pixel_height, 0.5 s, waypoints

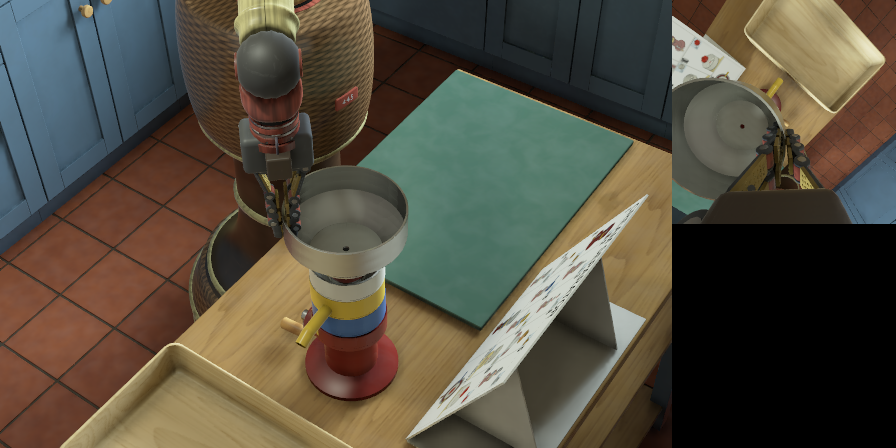R -118 1109 1094, -1 100 0, -99 0 -11, 5. Camera 1444, -3 71 70, 100 4 0

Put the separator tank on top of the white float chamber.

R284230318500500499495
